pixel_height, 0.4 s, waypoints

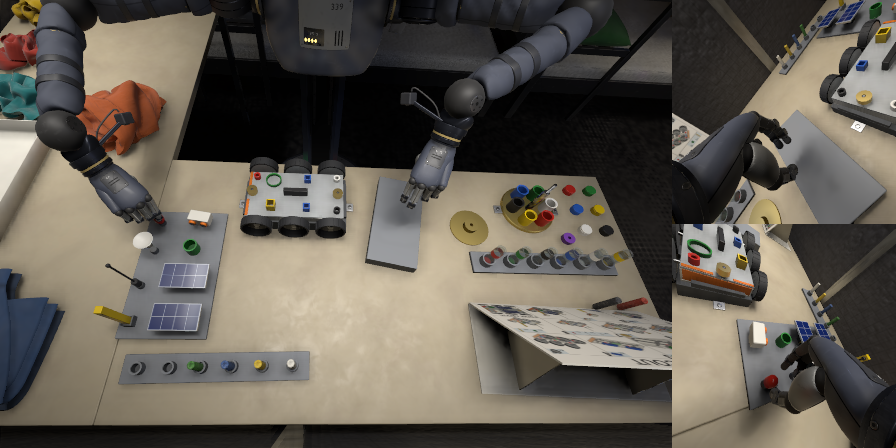R -389 671 368, 0 100 0, 76 0 -65, 20, tips 15 22 124, 15 71 126, 6 44 74, -10 40 66, -22 39 60. L 215 611 405, -1 100 0, 42 0 91, 32, tips 15 -23 124, 24 -70 125, 6 -70 125, -10 -40 66, -21 -39 60. Base. Camera 744, 6 89 46, 100 -6 0

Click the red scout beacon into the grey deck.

R155215051500499500500t500500500i500500500m500500499r500500500l500500500 L411191134500500500499t500500500i500500500m500500500r500500500l500500500
